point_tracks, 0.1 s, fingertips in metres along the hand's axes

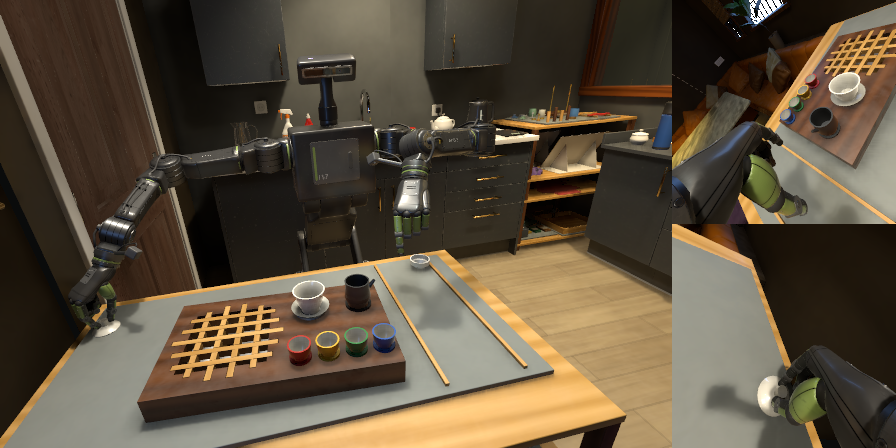R -577 240 819, 8 92 39, -55 36 -75, 5, tips 15 31 124, 16 60 125, 7 44 72, -10 40 64, -21 39 57. L 157 37 762, 8 92 39, 32 -40 86, 58, tips 15 3 125, 15 -97 125, 6 -43 74, -10 -40 66, -22 -39 59. Base. Camera 536, -7 -92 -39
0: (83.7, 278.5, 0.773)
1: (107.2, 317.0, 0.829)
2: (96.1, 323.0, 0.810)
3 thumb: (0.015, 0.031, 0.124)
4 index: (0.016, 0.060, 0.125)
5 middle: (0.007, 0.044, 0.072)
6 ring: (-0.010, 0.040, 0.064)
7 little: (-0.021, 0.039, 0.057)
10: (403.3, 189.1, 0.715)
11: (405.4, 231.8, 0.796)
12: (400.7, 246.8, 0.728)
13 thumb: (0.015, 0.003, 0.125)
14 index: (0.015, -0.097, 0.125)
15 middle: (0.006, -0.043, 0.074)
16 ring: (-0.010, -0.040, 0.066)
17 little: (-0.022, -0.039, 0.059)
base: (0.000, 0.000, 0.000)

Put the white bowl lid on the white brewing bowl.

0: (82.4, 275.8, 0.769)
1: (105.0, 315.2, 0.823)
2: (96.2, 319.9, 0.808)
3 thumb: (0.016, 0.039, 0.122)
4 index: (0.017, 0.052, 0.123)
5 middle: (0.007, 0.044, 0.069)
6 ring: (-0.010, 0.040, 0.061)
7 little: (-0.020, 0.039, 0.055)
10: (403.3, 189.1, 0.715)
11: (405.4, 231.8, 0.796)
12: (400.6, 246.8, 0.728)
13 thumb: (0.015, 0.003, 0.124)
16 ring: (-0.010, -0.040, 0.065)
17 little: (-0.021, -0.040, 0.059)
